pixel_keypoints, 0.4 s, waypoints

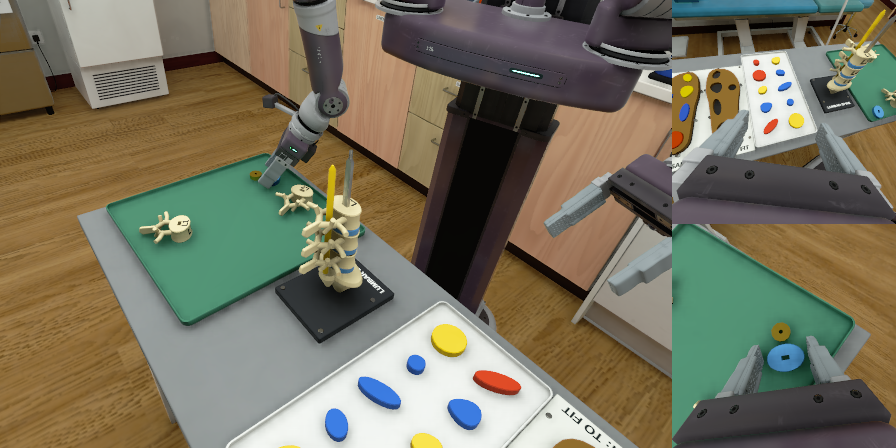R -146 -114 929, -61 59 53, 8 -62 78, 61. L 292 32 491, -76 62 20, -28 -58 76, 94. Base. Camera 532, 6 -77 -63

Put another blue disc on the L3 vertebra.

R464357491431427498436404485 L842441500715497500787590500 B500500500
